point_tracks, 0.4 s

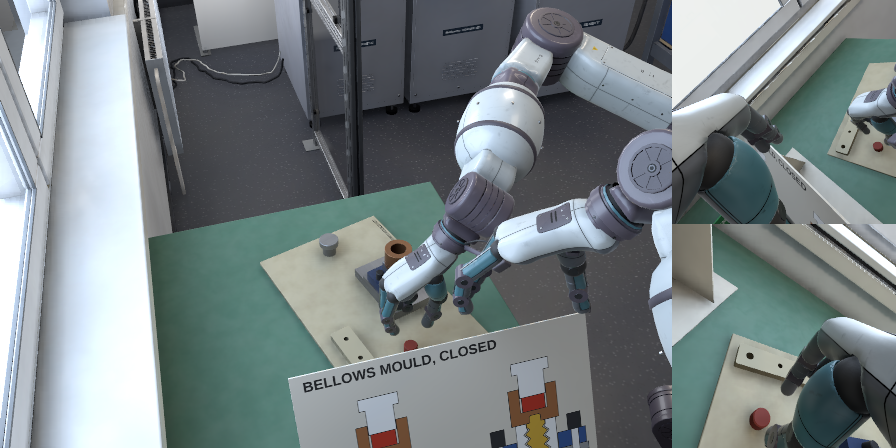R 130 172 1206, 5 76 65, -97 19 -14, 23, tips 21 28 154, 22 88 155, 9 54 93. L 239 94 879, 4 76 65, 99 6 -13, 119, tips 21 14 152, 30 -130 154, 6 -130 154. Camera 998, -4 -76 -65
0: (411.1, 273.0, 1.128)
1: (421.4, 319.1, 1.209)
2: (397.8, 324.3, 1.203)
3: (0.021, 0.028, 0.154)
4: (0.022, 0.088, 0.155)
5: (0.009, 0.054, 0.093)
10: (536.8, 225.6, 0.801)
11: (579.4, 300.8, 0.870)
12: (467.3, 292.7, 0.889)
13: (0.021, 0.014, 0.152)
14: (0.030, -0.130, 0.154)
15: (0.006, -0.130, 0.154)

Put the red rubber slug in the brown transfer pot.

0: (411.9, 282.0, 1.134)
1: (421.7, 327.2, 1.216)
2: (398.3, 332.6, 1.209)
3: (0.021, 0.027, 0.153)
5: (0.009, 0.055, 0.093)
10: (537.3, 225.2, 0.801)
11: (579.8, 300.4, 0.870)
12: (467.8, 292.3, 0.889)
